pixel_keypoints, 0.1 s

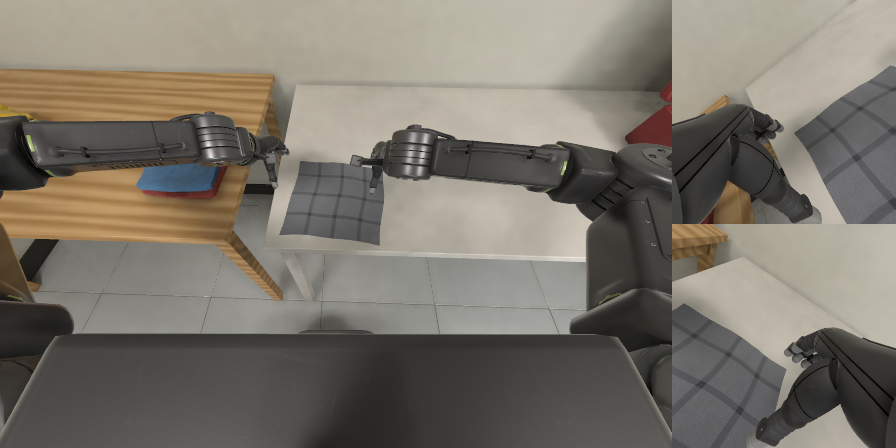R 90 -122 561, -16 41 90, 14 -89 43, 81, tips 13 -11 103, 18 89 104, 3 90 105, -10 90 102, -24 88 86. L -135 -137 569, 17 45 87, -14 89 -43, 81, tips 13 11 103, 18 -89 104, 3 -90 105, -10 -90 102, -24 -88 85. Base. Head 0 60. Camera 1304, 0 -50 -87

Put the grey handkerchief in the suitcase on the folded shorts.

R556372511536449515539406504t500513501i500487501m500490500r500491500l501494503 L424358513441440516451396507t500487501i500508501m500509500r500509500l501518506 E500500
